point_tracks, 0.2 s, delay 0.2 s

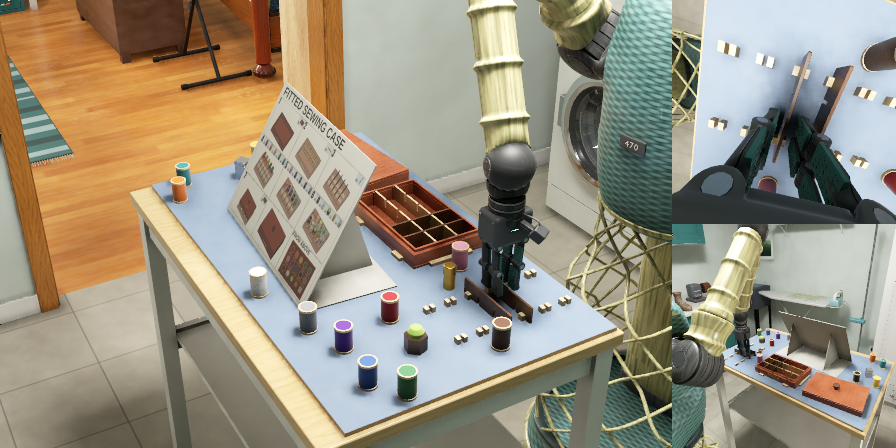R 297 98 1732, 2 86 52, -88 26 -39, 24. Base. Camera 1032, -3 -86 -51
0: (504.2, 220.4, 1.670)
1: (509.4, 274.0, 1.741)
2: (489.6, 280.8, 1.724)
base: (0.000, 0.000, 0.000)

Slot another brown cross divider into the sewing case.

0: (504.3, 223.7, 1.675)
1: (509.5, 277.0, 1.746)
2: (489.7, 283.9, 1.728)
